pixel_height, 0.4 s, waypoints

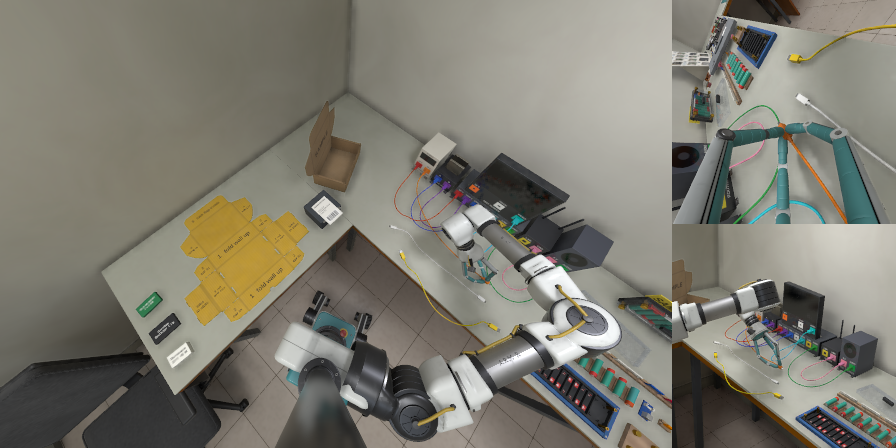R 568 882 125, 60 64 -48, -50 77 40, 5, tips 0 -6 197, 10 3 198, -10 3 198. Base. Camera 929, -1 93 37, 100 1 0

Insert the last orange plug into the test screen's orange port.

R472264145506457522495t500504499i486498495m512497496 B500500500
